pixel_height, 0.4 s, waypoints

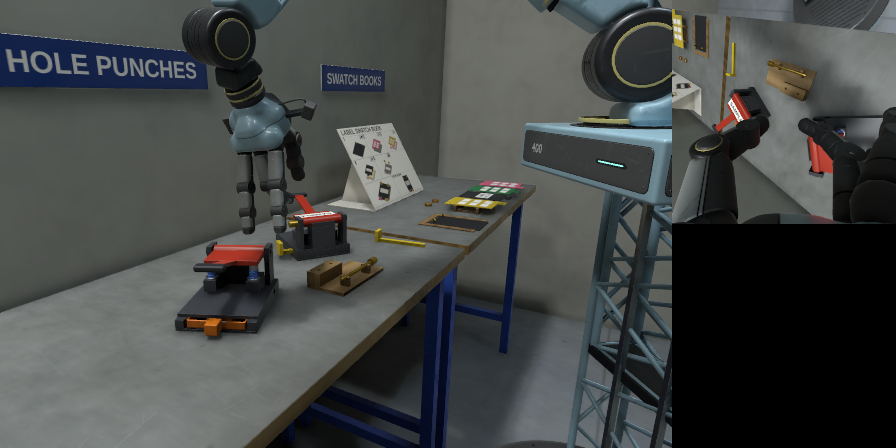R -84 150 836, 31 84 44, -26 52 -82, 39, tips 0 -32 176, 30 125 157, 0 30 178, -30 124 157. Base. Camera 378, 0 26 96, 100 1 0

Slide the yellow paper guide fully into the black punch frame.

R312179219514562518499t500501500i500500500m500500500r500500500 B500500500
